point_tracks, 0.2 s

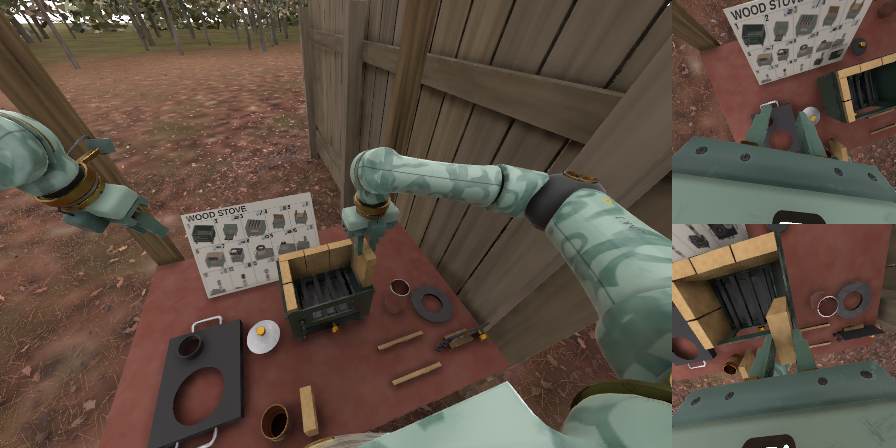R 72 58 544, 0 73 69, 95 -21 22, 25. L -364 9 439, 7 45 89, 98 13 -15, 36. Base. Head -17 43. Camera 730, 0 -73 -68
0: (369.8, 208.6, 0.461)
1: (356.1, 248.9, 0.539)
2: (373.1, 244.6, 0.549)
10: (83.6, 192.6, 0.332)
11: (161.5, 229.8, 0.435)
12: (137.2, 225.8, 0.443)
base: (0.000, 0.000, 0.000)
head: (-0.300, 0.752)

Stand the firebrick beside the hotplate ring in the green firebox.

0: (368.7, 217.2, 0.476)
1: (360.1, 254.1, 0.556)
2: (367.5, 252.2, 0.560)
10: (83.5, 192.6, 0.332)
11: (161.4, 229.8, 0.435)
12: (137.1, 225.9, 0.443)
